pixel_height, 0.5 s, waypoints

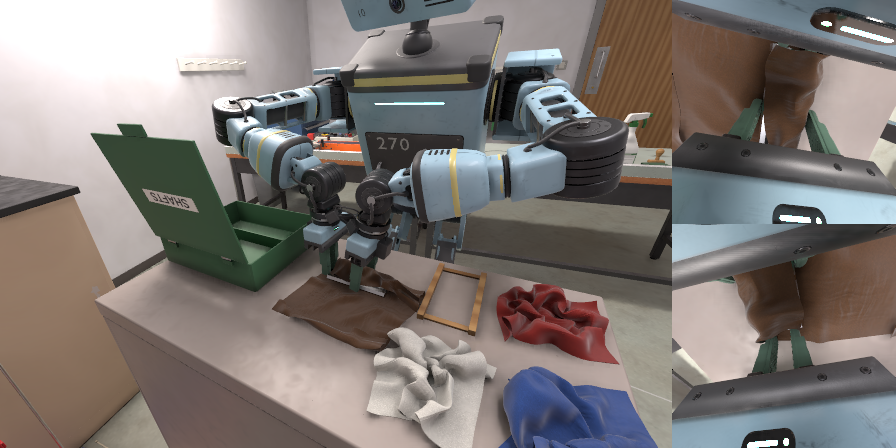R -34 403 601, 0 100 0, -54 0 -84, 19. L 39 404 557, -14 99 9, 55 0 83, 60. Base. Camera 420, -2 44 90, 100 5 0

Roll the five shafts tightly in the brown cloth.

R325260030499501500503 L362271029500500500512
